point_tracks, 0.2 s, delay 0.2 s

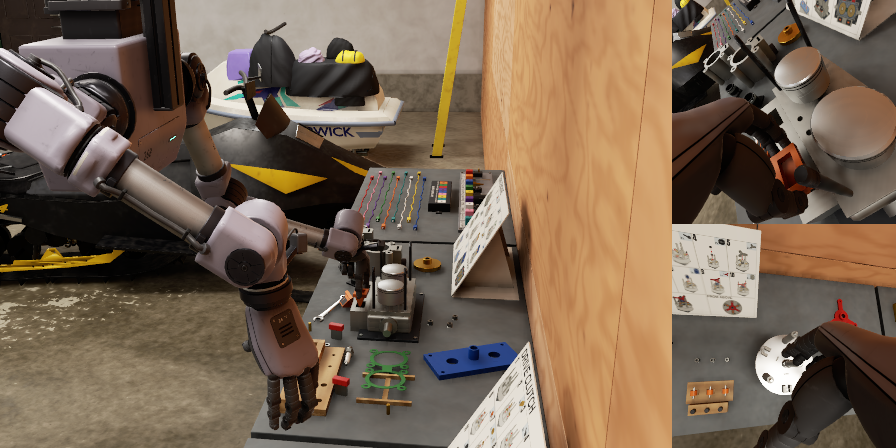R -80 205 1025, -32 65 69, 64 68 -34, 96, tips 15 -12 123, 26 105 124, 5 106 125, -16 106 122, -40 102 103. L 66 177 2052, 1 98 21, -18 21 -96, 48, tips 16 -15 124, 23 -78 125, 5 -78 125, -12 -43 55, -28 -40 51. Base. Camera 1753, -2 -94 -33
0: (301.1, 327.0, 0.942)
1: (249.0, 344.4, 1.045)
2: (302.5, 409.6, 1.005)
3: (0.015, -0.012, 0.123)
4: (0.026, 0.105, 0.124)
5: (0.005, 0.106, 0.125)
6: (-0.016, 0.106, 0.122)
7: (-0.040, 0.102, 0.103)
10: (359.8, 245.6, 2.027)
11: (357.9, 292.8, 2.019)
12: (361.7, 285.5, 2.084)
13: (0.016, -0.015, 0.124)
14: (0.023, -0.078, 0.125)
15: (0.005, -0.078, 0.125)
16: (-0.012, -0.043, 0.055)
17: (-0.028, -0.040, 0.051)
base: (0.000, 0.000, 0.000)

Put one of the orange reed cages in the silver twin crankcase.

0: (300.9, 327.1, 0.942)
1: (248.8, 344.5, 1.045)
2: (302.4, 409.7, 1.005)
10: (359.8, 246.4, 2.023)
11: (358.4, 292.6, 2.029)
12: (361.4, 285.9, 2.079)
13: (0.018, -0.045, 0.117)
14: (0.022, -0.062, 0.122)
15: (0.005, -0.062, 0.121)
